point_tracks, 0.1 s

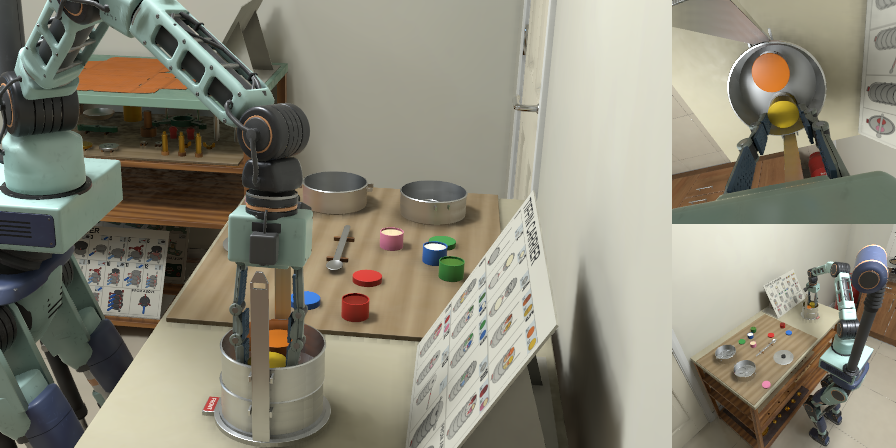R -87 162 1218, -4 97 23, 99 7 -12, 50. Base. Camera 1552, 2 -93 -36
0: (269.2, 259.5, 1.190)
1: (239.5, 348.4, 1.222)
2: (293.7, 353.3, 1.214)
base: (0.000, 0.000, 0.000)

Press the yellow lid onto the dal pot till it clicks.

0: (269.2, 258.9, 1.190)
1: (235.6, 347.5, 1.222)
2: (297.7, 353.1, 1.213)
